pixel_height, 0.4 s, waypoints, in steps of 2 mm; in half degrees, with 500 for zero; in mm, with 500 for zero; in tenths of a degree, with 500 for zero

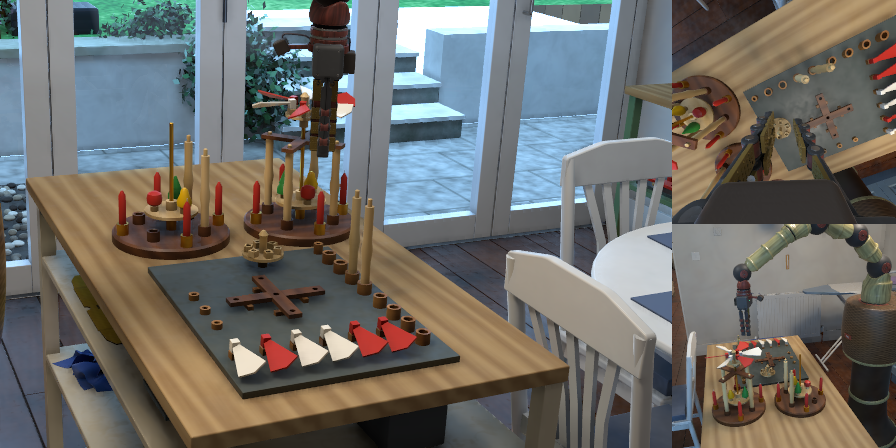R 3 504 1840, -1 100 0, 3 0 -100, 28. Base. Camera 1561, 2 33 94, 100 -5 0

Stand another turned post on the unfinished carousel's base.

R357167513499513499500 B500500500
